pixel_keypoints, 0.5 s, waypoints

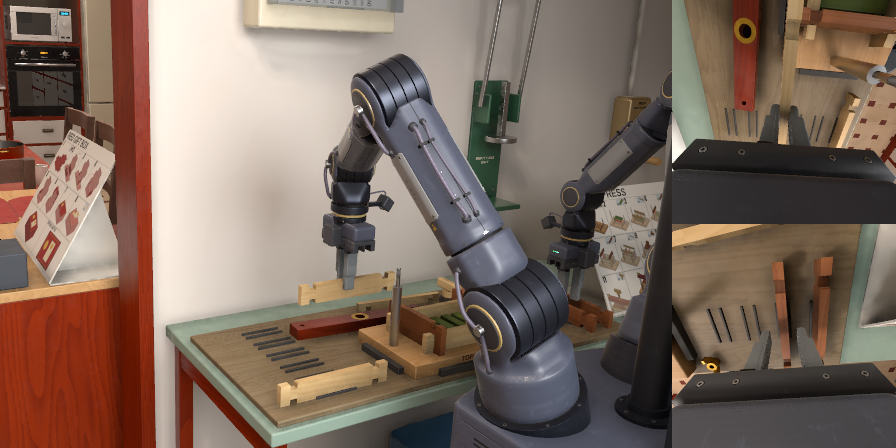R 504 156 1600, -5 97 25, 85 -9 52, 33. L 17 108 1385, -5 96 26, 53 25 -81, 11. Base. Camera 1402, 5 -97 -25

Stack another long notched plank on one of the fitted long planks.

R737526500 L579482540578573543571568536 B500500500
